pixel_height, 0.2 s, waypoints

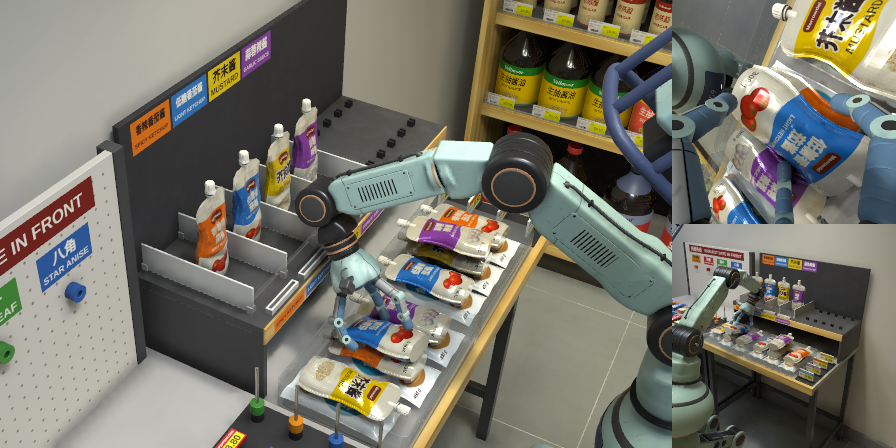R 129 1113 1193, 46 79 -40, -67 60 43, 103, tips 0 -60 147, 51 30 146, -51 30 146. Base. Camera 1214, 3 60 80, 100 -4 0

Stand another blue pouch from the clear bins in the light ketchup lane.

R379331090500500500494t500504500i495498500m505497500 B500500500
